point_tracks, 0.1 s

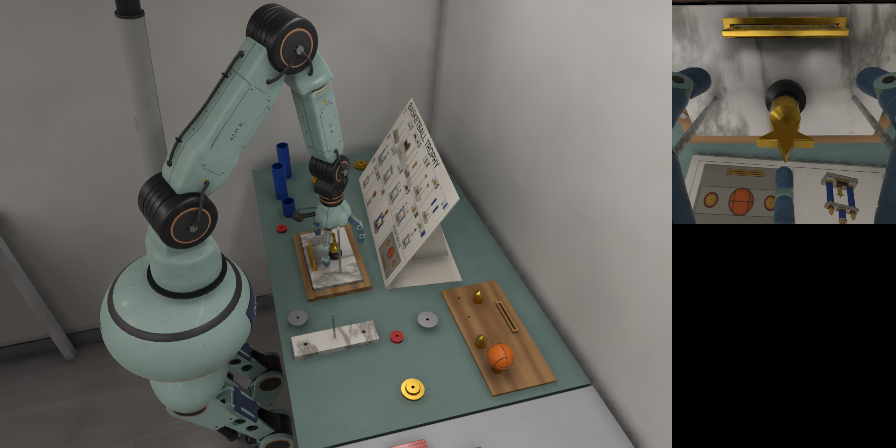R -3 52 1360, 5 75 66, 30 -64 70, 122, tips 0 -69 147, 60 34 147, -60 35 147. Base. Camera 1010, -4 -75 -66
0: (331.4, 208.2, 1.280)
1: (325.3, 261.1, 1.310)
2: (341.6, 225.4, 1.410)
3: (0.000, -0.069, 0.147)
4: (0.060, 0.034, 0.147)
5: (-0.060, 0.035, 0.147)
base: (0.000, 0.000, 0.000)

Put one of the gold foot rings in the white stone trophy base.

0: (331.2, 204.5, 1.272)
1: (326.0, 255.7, 1.308)
2: (340.6, 224.0, 1.396)
3: (0.000, -0.064, 0.147)
4: (0.051, 0.029, 0.147)
5: (-0.050, 0.029, 0.147)
